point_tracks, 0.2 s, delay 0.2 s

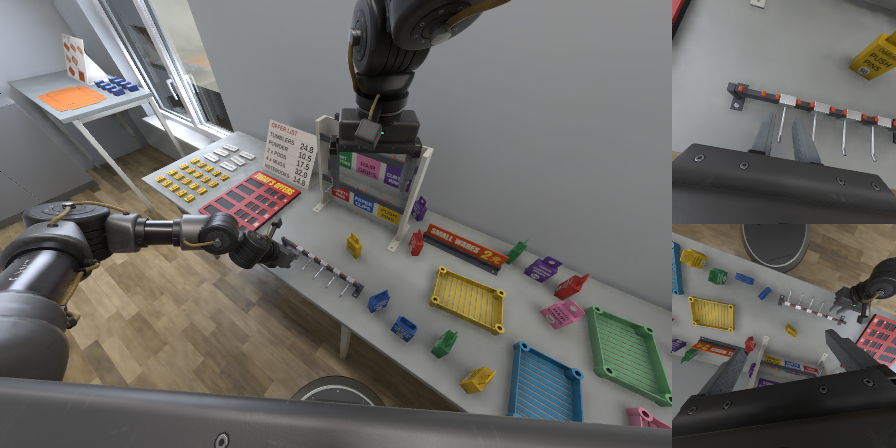R 61 -76 409, 0 66 76, -100 -5 4, 110. L -147 100 748, 32 18 93, 83 43 -37, 25. Base. Camera 692, 0 -65 -76
0: (377.8, 114.2, 0.318)
1: (404.3, 182.8, 0.406)
2: (332.8, 180.1, 0.411)
10: (269.6, 250.6, 0.637)
11: (296.0, 256.0, 0.740)
12: (285.9, 249.6, 0.757)
base: (0.000, 0.000, 0.000)

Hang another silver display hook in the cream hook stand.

0: (377.7, 114.2, 0.318)
1: (404.3, 182.8, 0.406)
2: (332.7, 180.1, 0.411)
10: (273.9, 254.3, 0.665)
11: (298.8, 259.2, 0.768)
12: (289.1, 252.9, 0.784)
